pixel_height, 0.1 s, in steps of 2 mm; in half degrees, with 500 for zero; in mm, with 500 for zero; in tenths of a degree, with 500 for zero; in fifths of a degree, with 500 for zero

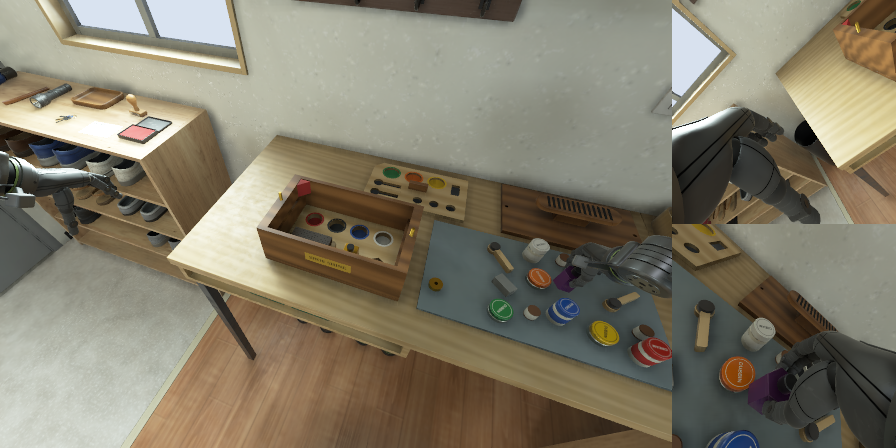R 498 542 333, 0 100 0, 42 0 91, 32, tips 13 18 104, 20 62 105, 5 62 105, -8 34 48, -18 34 44. L -455 410 393, 0 100 0, -31 0 -95, 81, tips 13 10 103, 18 -89 104, 3 -90 105, -11 -90 102, -24 -88 86. Base. Head 3 49. Camera 1502, 0 75 66, 100 0 0

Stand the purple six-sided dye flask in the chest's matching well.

R545262493500488500485t502517495i499490498m500492497r499501499l500501499 L095210546500500500500 B500500500
